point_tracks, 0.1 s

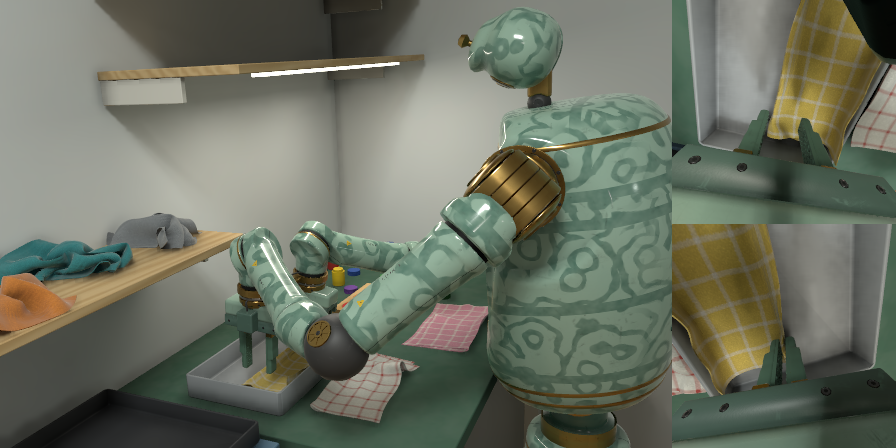R -66 236 1369, -11 94 31, -89 -23 38, 7. L -139 251 1209, -1 96 27, 90 12 -42, 40. Base. Camera 579, -5 -97 -24
0: (308.2, 284.7, 1.331)
1: (308.5, 340.2, 1.363)
2: (297.0, 336.4, 1.374)
10: (256.6, 299.8, 1.177)
11: (272.5, 365.3, 1.197)
12: (244.3, 358.3, 1.222)
base: (0.000, 0.000, 0.000)

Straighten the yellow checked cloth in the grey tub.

0: (308.2, 284.7, 1.331)
1: (308.5, 340.3, 1.363)
2: (297.0, 336.4, 1.374)
10: (255.6, 298.9, 1.177)
11: (272.4, 364.3, 1.196)
12: (244.2, 357.9, 1.221)
